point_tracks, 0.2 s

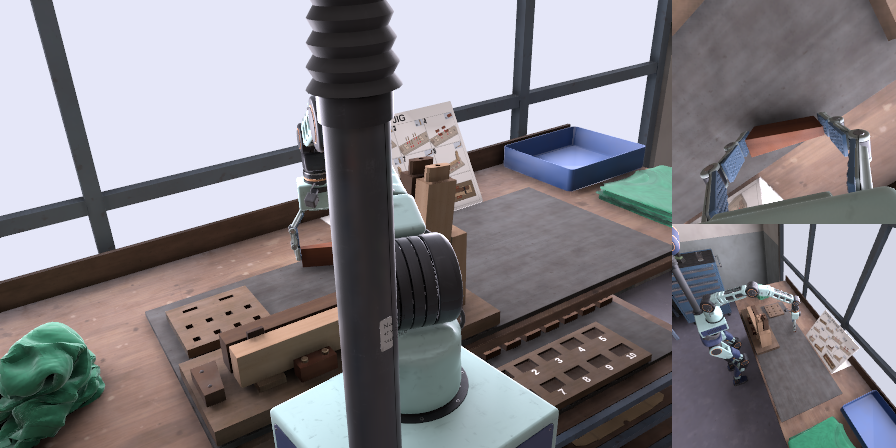R -27 64 1455, 7 90 43, -99 11 -7, 109. Base. Camera 731, -7 -90 -43
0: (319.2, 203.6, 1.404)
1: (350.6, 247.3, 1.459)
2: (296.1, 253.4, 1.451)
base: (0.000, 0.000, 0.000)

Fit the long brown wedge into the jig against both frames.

0: (318.1, 197.0, 1.394)
1: (347.2, 241.4, 1.449)
2: (297.5, 246.9, 1.442)
